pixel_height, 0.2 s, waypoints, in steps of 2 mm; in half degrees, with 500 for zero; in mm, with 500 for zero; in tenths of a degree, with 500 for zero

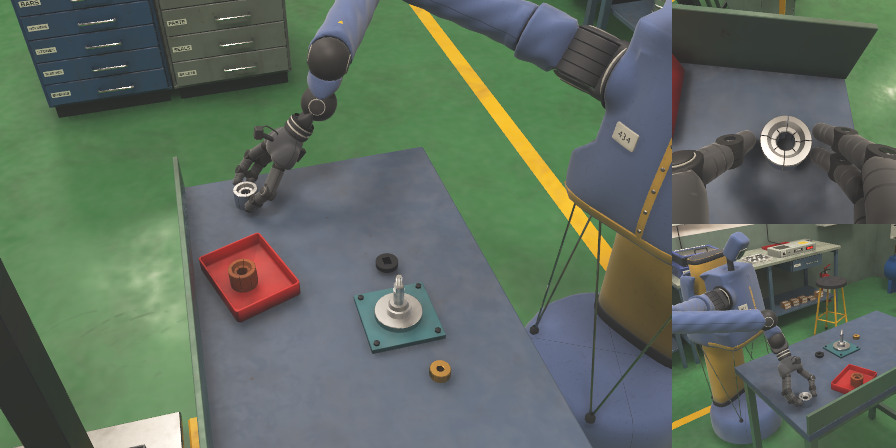R -242 993 1257, -65 74 -17, -27 -1 96, 64, tips 0 -44 177, 15 42 178, -15 42 178. Base. Camera 1886, -3 66 75, 100 5 0

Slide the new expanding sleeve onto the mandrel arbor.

R248191447500500500490t500505500i500495500m500495500
